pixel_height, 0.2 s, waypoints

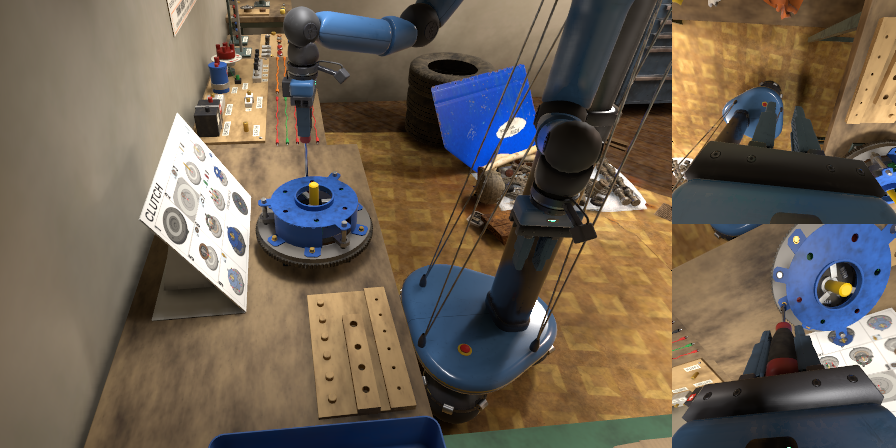R -66 484 965, 0 100 0, -5 0 -100, 31. L 347 540 577, -1 100 -2, -100 -1 4, 24. Base. Camera 742, 1 63 78, 100 -1 0

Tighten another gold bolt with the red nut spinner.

R305126259499475501470 L528260202 B500500500
